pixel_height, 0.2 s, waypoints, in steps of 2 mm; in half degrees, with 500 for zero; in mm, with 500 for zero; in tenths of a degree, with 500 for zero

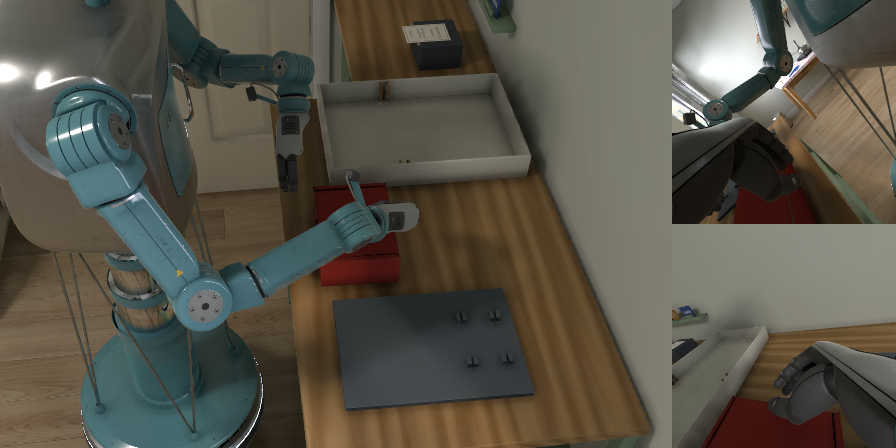R 119 1121 1092, -13 61 79, 99 15 4, 14, tips 15 32 124, 21 61 125, 4 62 125. L -83 1117 1157, 1 98 -20, -5 20 98, 16, tips 15 -31 124, 21 -62 125, 4 -63 125. Base. Camera 2049, 1 73 68, 100 -1 0

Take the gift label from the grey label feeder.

R389206464500500500502t500499500i500501500m500501501 L287180466500500500499t500499500i500500500m500500501 B521600427
